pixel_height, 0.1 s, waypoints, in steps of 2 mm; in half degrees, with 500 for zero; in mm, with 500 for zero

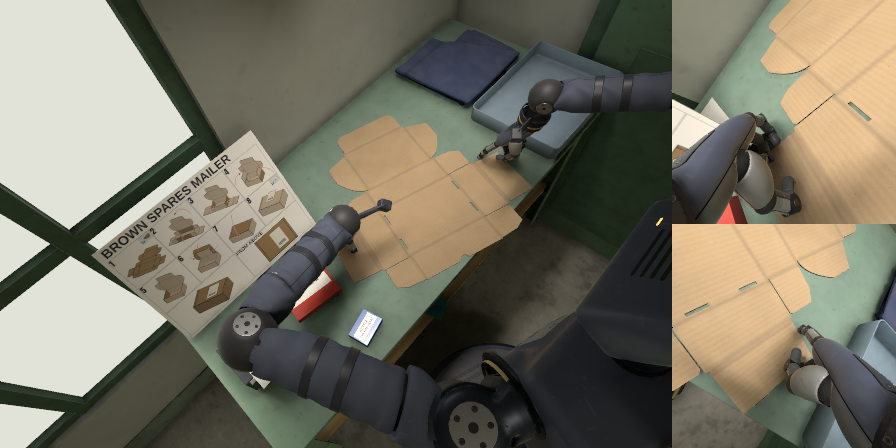R 347 882 655, 34 89 -31, -66 46 59, 0, tips 26 84 87, 25 143 96, 5 40 64, -10 38 59, -21 38 54. L -101 911 488, 6 99 -15, 38 -16 -91, 29, tips 16 -17 107, 16 -78 108, 6 -44 75, -10 -40 66, -22 -40 59. Camera 1712, -12 86 50, 99 14 0

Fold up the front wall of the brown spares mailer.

R520168415499498499500t500500501i500491510m501500500r500500500l501500501 L351246401499504500499t500499501i499501501m500500499r500500500l500500500
